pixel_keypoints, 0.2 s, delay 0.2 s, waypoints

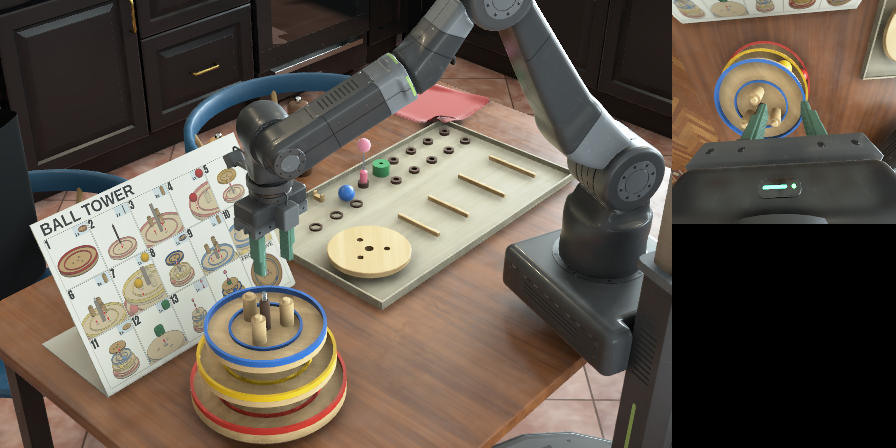R -97 55 1621, 1 84 55, 68 -41 61, 47. Base. Camera 1152, -1 -84 -55

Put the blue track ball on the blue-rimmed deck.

R451424553444534549462504553 B500500500
